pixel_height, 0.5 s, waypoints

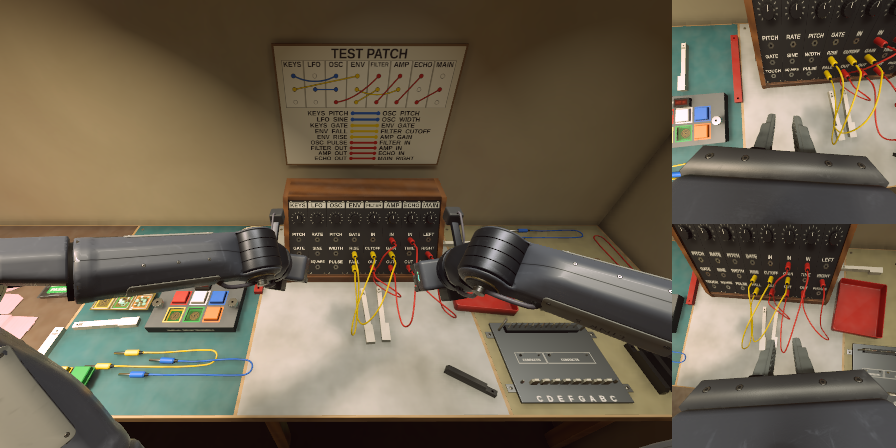R 181 482 373, -9 85 53, 98 0 17, 24. L -99 531 428, 10 85 53, 99 0 -17, 24. Base. Head 0 42. Camera 746, 0 67 74, 100 0 0

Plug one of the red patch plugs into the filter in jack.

R427278264500500500500 L291271215500500500500 B530397501 E499500
